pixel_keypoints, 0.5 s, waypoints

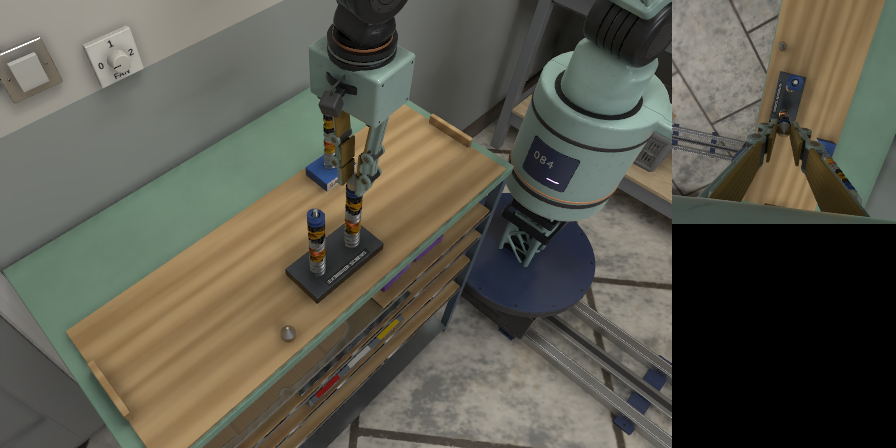R 32 -80 853, -1 60 80, -76 -52 39, 26. Camera 858, 0 -60 -80

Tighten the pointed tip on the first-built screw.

R521343499519438496517414502
